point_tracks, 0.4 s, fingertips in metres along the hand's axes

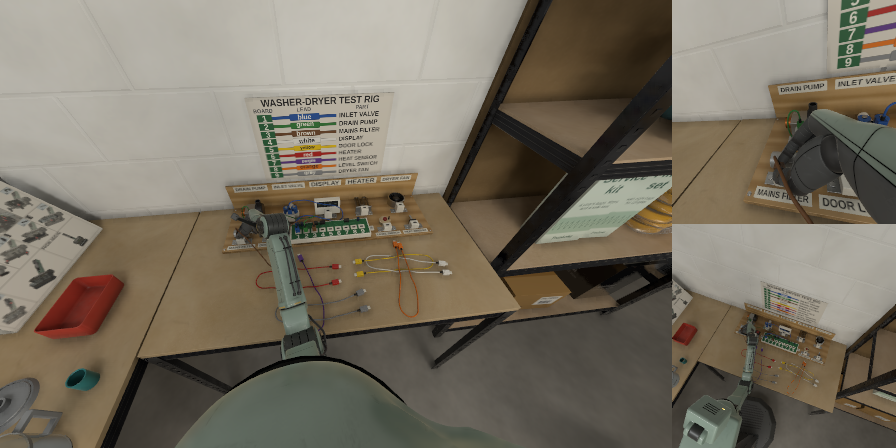R -359 34 843, -70 53 47, -3 -68 73, 0, tips 19 44 148, 21 70 150, 8 54 75, -13 52 67. Base. Head -17 46. Camera 1516, 0 -70 -72
0: (256.7, 214.5, 0.787)
1: (238.8, 234.0, 0.836)
2: (240.3, 230.3, 0.850)
3 thumb: (0.019, 0.044, 0.148)
4 index: (0.021, 0.070, 0.150)
5 middle: (0.008, 0.054, 0.075)
6 ring: (-0.013, 0.052, 0.067)
base: (0.000, 0.000, 0.000)
head: (-0.296, 0.800)

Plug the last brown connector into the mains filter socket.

0: (256.9, 215.0, 0.788)
1: (239.0, 234.4, 0.837)
2: (240.5, 230.7, 0.852)
3 thumb: (0.021, 0.053, 0.146)
4 index: (0.022, 0.061, 0.147)
5 middle: (0.008, 0.054, 0.076)
